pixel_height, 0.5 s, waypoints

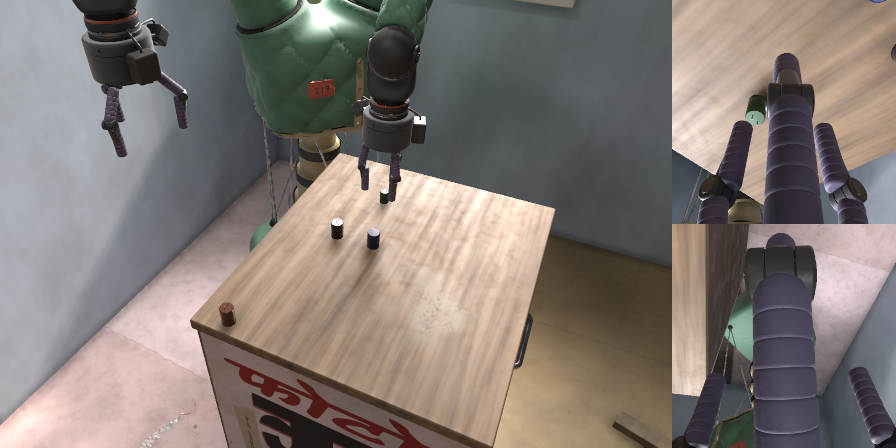R -277 383 663, 0 100 0, -94 0 -33, 102. L 86 550 773, 0 100 0, -60 0 -80, 51. Camera 619, 0 64 77, 100 0 0

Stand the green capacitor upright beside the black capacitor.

R142133237500500500500 L386172065500500500500
